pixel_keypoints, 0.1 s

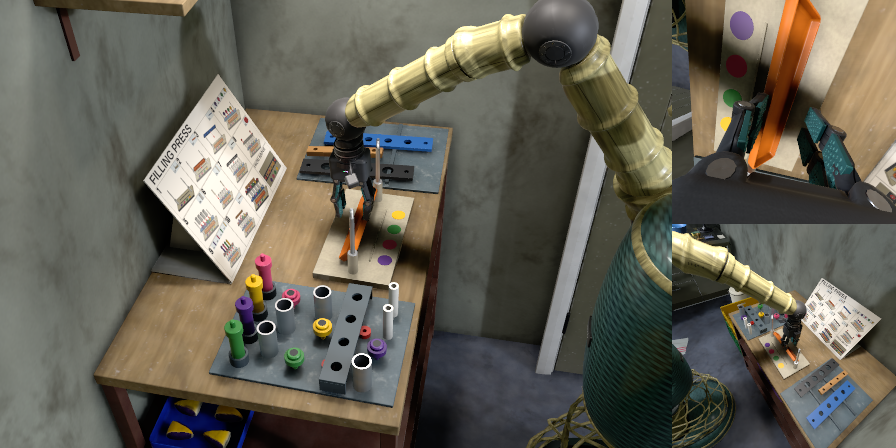R 41 -40 1644, 9 76 65, -96 -10 25, 51. Camera 1140, -3 -75 -66

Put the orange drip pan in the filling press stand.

R510416507524481509498476507
